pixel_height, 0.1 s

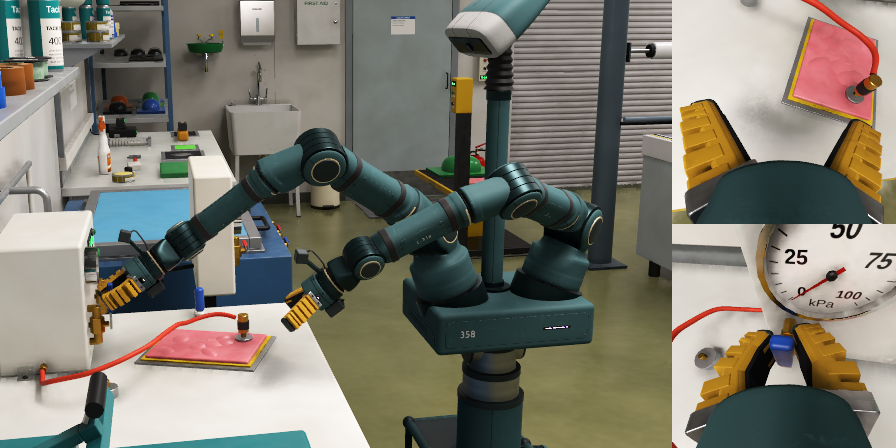R -474 568 1749, -79 53 -31, -42 -9 91, 17. L -101 593 1701, -79 61 -1, -1 0 100, 87. Camera 717, 0 23 97, 100 0 0

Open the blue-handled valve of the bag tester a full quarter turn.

R107297147500498500527 L286315124
